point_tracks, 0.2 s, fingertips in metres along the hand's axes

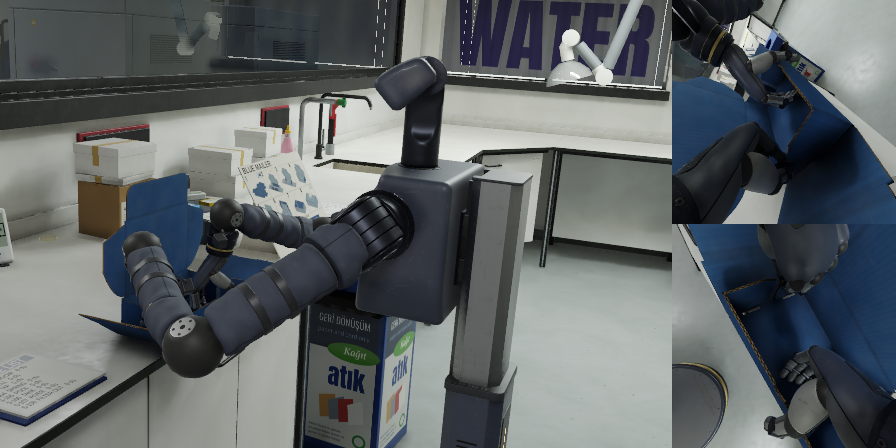R -252 198 1661, 40 89 24, -92 40 5, 57, tips 14 4 124, 21 75 124, 4 77 124, -12 81 122, -28 84 109. L -390 198 1559, -41 84 35, -34 21 -92, 0, tips 15 -39 124, 17 -50 125, 6 -45 63, -10 -43 56, -22 -42 51. Base. Camera 622, 6 -97 -23
0: (196.3, 265.5, 1.633)
1: (236.4, 306.2, 1.660)
2: (204.5, 320.1, 1.663)
3 thumb: (0.014, 0.004, 0.124)
4 index: (0.021, 0.075, 0.124)
5 middle: (0.004, 0.077, 0.124)
6 ring: (-0.012, 0.081, 0.122)
7 little: (-0.028, 0.084, 0.109)
10: (165.4, 271.6, 1.517)
11: (143.0, 320.8, 1.550)
12: (148.5, 317.6, 1.568)
13 thumb: (0.015, -0.039, 0.124)
14 index: (0.017, -0.050, 0.125)
15 middle: (0.006, -0.045, 0.063)
16 ring: (-0.010, -0.043, 0.056)
17 little: (-0.022, -0.042, 0.051)
base: (0.000, 0.000, 0.000)

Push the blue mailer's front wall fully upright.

0: (194.1, 268.3, 1.635)
1: (238.1, 306.8, 1.661)
2: (200.0, 324.1, 1.665)
3 thumb: (0.014, 0.002, 0.124)
4 index: (0.021, 0.092, 0.125)
5 middle: (0.003, 0.089, 0.125)
6 ring: (-0.012, 0.082, 0.122)
7 little: (-0.027, 0.085, 0.109)
10: (164.0, 274.4, 1.519)
11: (142.2, 324.0, 1.550)
12: (147.9, 320.8, 1.569)
13 thumb: (0.025, -0.072, 0.107)
14 index: (0.024, -0.018, 0.107)
16 ring: (-0.010, -0.043, 0.055)
17 little: (-0.021, -0.041, 0.052)
